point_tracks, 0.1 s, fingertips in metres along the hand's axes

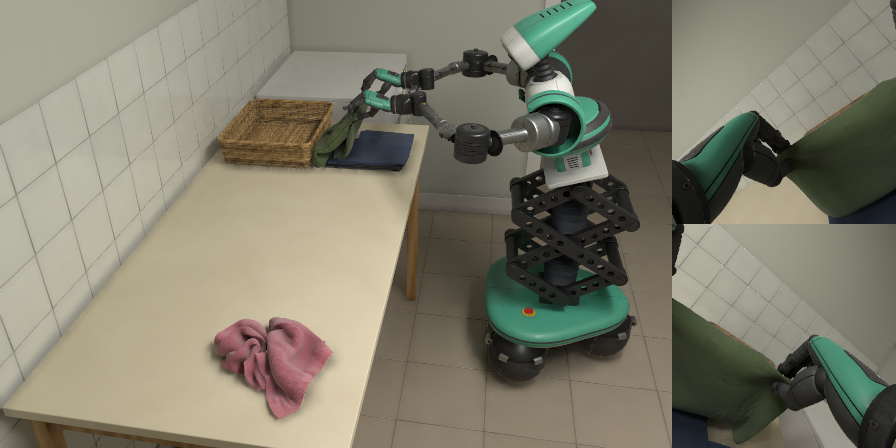R 104 -463 2428, -70 52 50, -68 -69 -24, 5, tips 16 31 123, 22 51 126, 4 50 127, -13 47 122, -28 49 110. L 57 -360 2253, -71 52 48, 68 69 25, 4, tips 15 -30 124, 21 -49 125, 5 -50 127, -13 -49 123, -28 -87 110. Base. Camera 1046, -4 -86 -52
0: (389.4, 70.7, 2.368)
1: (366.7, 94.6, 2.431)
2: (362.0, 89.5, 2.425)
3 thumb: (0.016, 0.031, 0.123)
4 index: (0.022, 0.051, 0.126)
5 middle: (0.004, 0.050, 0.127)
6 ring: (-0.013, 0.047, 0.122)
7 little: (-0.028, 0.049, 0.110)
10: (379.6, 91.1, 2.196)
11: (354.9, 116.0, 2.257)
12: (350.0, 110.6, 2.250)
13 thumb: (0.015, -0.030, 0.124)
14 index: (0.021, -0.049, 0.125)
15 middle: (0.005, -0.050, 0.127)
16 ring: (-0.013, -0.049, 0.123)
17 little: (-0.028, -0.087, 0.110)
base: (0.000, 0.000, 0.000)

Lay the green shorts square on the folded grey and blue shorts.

0: (393.3, 72.9, 2.370)
1: (370.1, 96.2, 2.432)
2: (366.3, 92.1, 2.427)
3 thumb: (0.021, 0.069, 0.105)
4 index: (0.018, 0.025, 0.112)
5 middle: (0.005, 0.036, 0.118)
7 little: (-0.027, 0.049, 0.110)
10: (383.9, 93.5, 2.197)
11: (358.8, 117.9, 2.257)
12: (354.7, 113.4, 2.252)
13 thumb: (0.020, -0.070, 0.105)
14 index: (0.018, -0.026, 0.113)
15 middle: (0.005, -0.035, 0.118)
16 ring: (-0.012, -0.047, 0.122)
17 little: (-0.027, -0.088, 0.109)
